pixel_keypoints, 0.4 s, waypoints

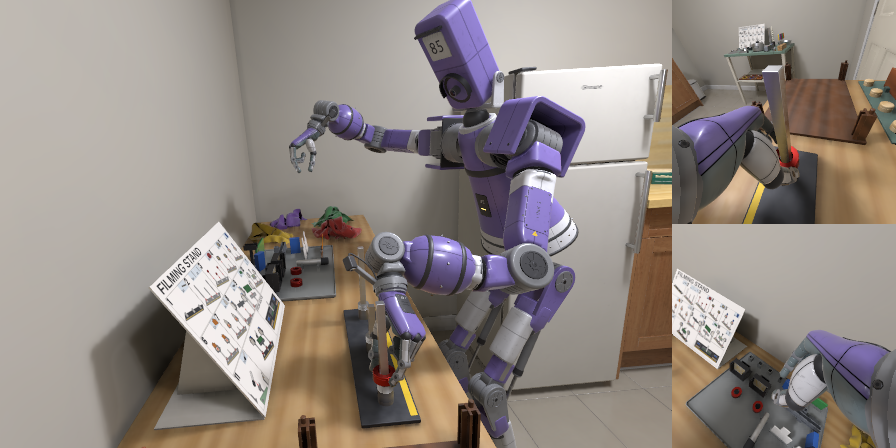R -106 -186 1223, 13 99 0, -96 12 -24, 11, tips 15 28 124, 15 65 125, 6 43 74, -10 41 65. L 86 258 640, -30 95 -1, -57 -17 81, 19, tips 18 -24 124, 17 -71 125, 6 -45 63, -10 -43 56. Base. Camera 1283, -6 -97 -25

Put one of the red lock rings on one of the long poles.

R463363500473415501462417499t500500500i500500500m500500500r500500500 L569623498544715490553725509t502474492i503527491m500500500r500500500 B500500500
